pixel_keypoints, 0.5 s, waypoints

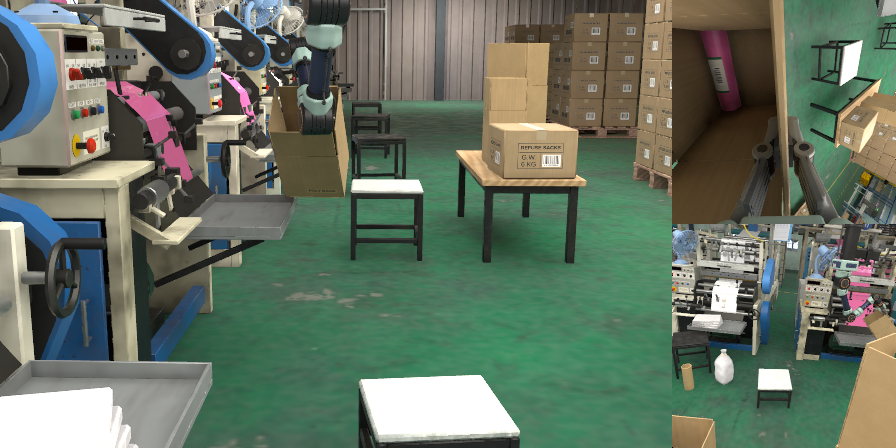R -87 -424 2783, 10 57 81, 9 -82 57, 4. Base. Camera 1017, 0 -98 -20

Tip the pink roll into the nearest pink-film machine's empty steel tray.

R439314489445335498445329495 B500500500
